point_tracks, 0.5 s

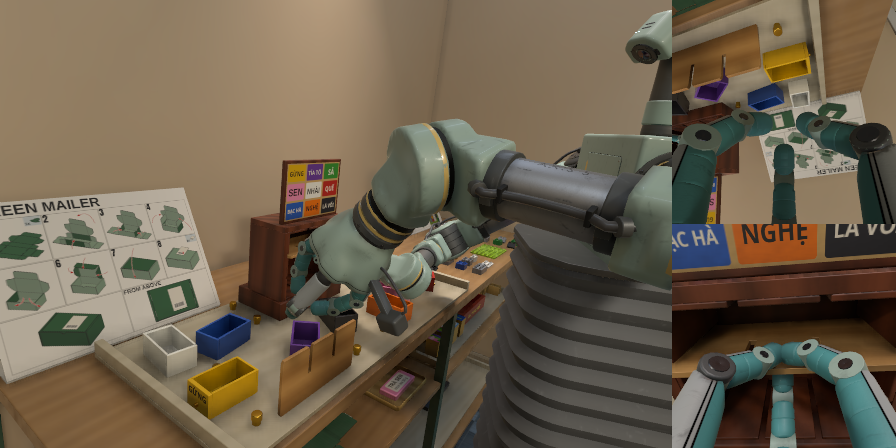R -45 54 978, -82 -23 53, 41 41 81, 2, tips 0 -8 146, 6 1 144, -11 5 146. L -38 94 509, -52 61 60, -49 37 -79, 23, tips 0 20 147, 17 -10 146, -17 -10 146. Base. Camera 456, 9 -97 -24
0: (359.1, 259.7, 0.914)
1: (314.1, 244.2, 0.969)
2: (318.2, 247.6, 0.987)
3: (0.000, -0.008, 0.146)
4: (0.006, 0.001, 0.144)
5: (-0.011, 0.005, 0.146)
10: (358.4, 242.7, 0.437)
11: (294.3, 308.2, 0.492)
12: (313.4, 290.2, 0.526)
13: (0.000, 0.020, 0.147)
14: (0.017, -0.010, 0.146)
15: (-0.017, -0.010, 0.146)
base: (0.000, 0.000, 0.000)

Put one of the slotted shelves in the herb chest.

0: (354.3, 257.8, 0.923)
1: (309.8, 242.6, 0.977)
2: (314.1, 246.1, 0.995)
3: (0.002, 0.004, 0.139)
4: (-0.009, -0.006, 0.134)
5: (0.008, -0.009, 0.132)
10: (358.4, 242.8, 0.437)
11: (294.3, 308.3, 0.492)
12: (313.4, 290.3, 0.526)
